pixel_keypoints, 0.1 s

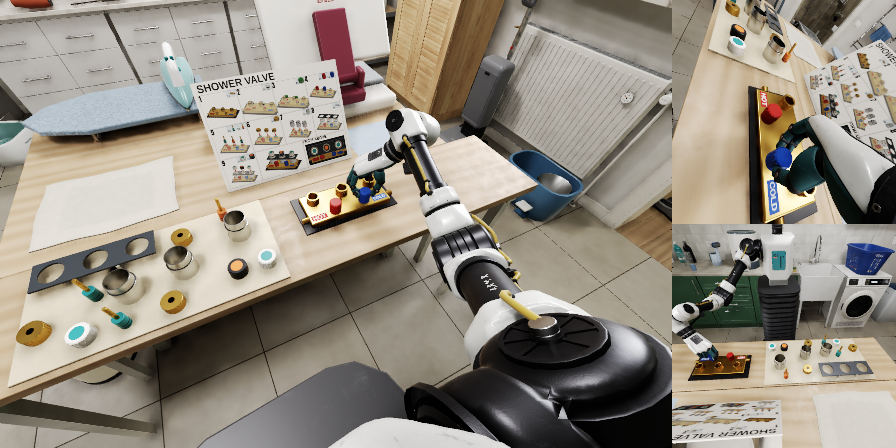R 82 -88 803, -1 63 78, -99 -10 7, 24, tips 14 28 124, 24 66 125, 6 67 125, -10 43 56, -22 41 51. Base. Camera 630, 2 -63 -78

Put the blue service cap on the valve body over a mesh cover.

R532399499532454495523448503t504531488i497483494m500485494r500500501l500500500 B500500500
